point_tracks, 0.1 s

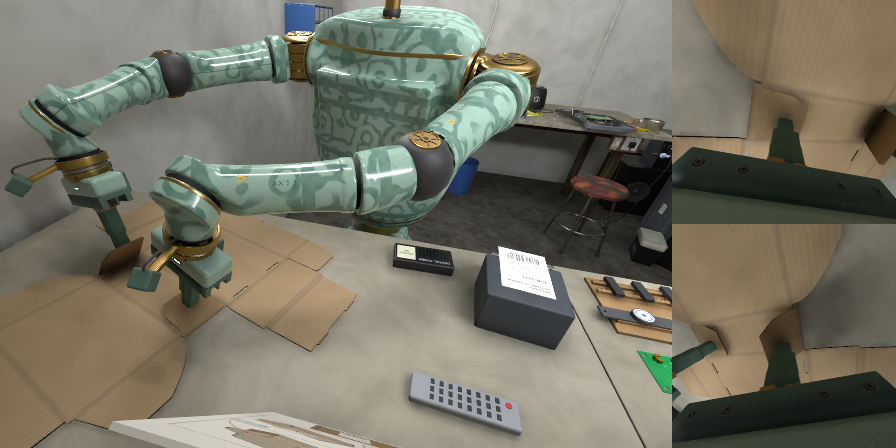R -372 30 580, 15 90 42, -84 -11 53, 0. L -230 116 528, -29 73 62, -81 -53 26, 0. Base. Camera 414, 6 -85 -53
0: (88.6, 174.2, 0.530)
1: (123.3, 241.1, 0.575)
2: (117.4, 239.6, 0.585)
10: (191.0, 243.7, 0.454)
11: (185.1, 292.6, 0.531)
12: (193.9, 300.1, 0.526)
base: (0.000, 0.000, 0.000)

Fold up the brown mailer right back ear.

0: (101.6, 191.4, 0.532)
1: (135.2, 256.9, 0.577)
2: (129.1, 255.1, 0.587)
10: (190.8, 245.8, 0.456)
11: (185.0, 293.9, 0.534)
12: (193.8, 301.3, 0.529)
base: (0.000, 0.000, -0.001)
